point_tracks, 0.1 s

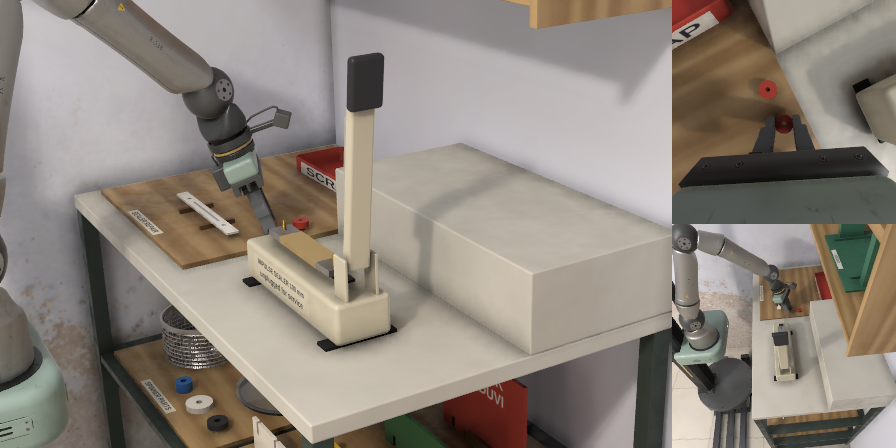R -106 -5 1742, 38 85 36, 11 35 -93, 24. Base. Camera 645, -4 -93 -36
0: (235.5, 152.5, 1.698)
1: (266.3, 215.1, 1.763)
2: (267.7, 225.0, 1.722)
base: (0.000, 0.000, 0.000)

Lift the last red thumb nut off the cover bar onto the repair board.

0: (235.7, 155.9, 1.700)
1: (266.6, 219.4, 1.760)
2: (267.7, 227.2, 1.728)
